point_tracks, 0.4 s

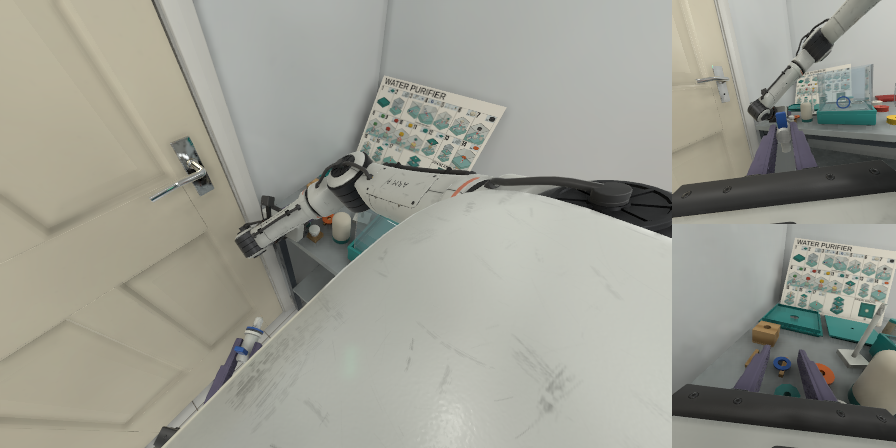R -73 -61 773, 49 -40 78, 86 38 -34, 49. L -153 217 420, 20 -73 65, 98 15 -13, 23. Base. Head -49 49. Camera 568, 0 -66 -75
0: (288.1, 218.5, 0.680)
1: (303.2, 200.1, 0.785)
2: (321.1, 207.8, 0.761)
10: (209.7, 439.1, 0.342)
11: (258.1, 350.9, 0.417)
12: (235.2, 345.6, 0.423)
base: (0.000, 0.000, 0.000)
head: (-0.850, 0.848)

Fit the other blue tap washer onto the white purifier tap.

0: (288.4, 220.7, 0.685)
1: (303.3, 202.0, 0.790)
2: (321.1, 209.7, 0.766)
10: (209.8, 439.0, 0.342)
11: (252.1, 349.4, 0.419)
12: (241.2, 346.9, 0.422)
